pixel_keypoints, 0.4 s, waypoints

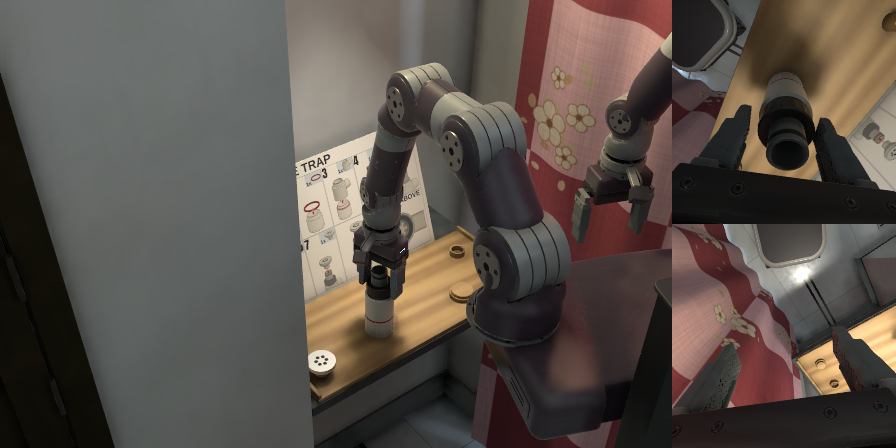R 463 8 1372, 3 80 61, -98 15 -15, 94. L 87 117 1573, 3 79 61, -79 -36 50, 65. Base. Camera 1182, -2 -79 -61

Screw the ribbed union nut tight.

R781418500 L544516500522594481563581519 B500500500
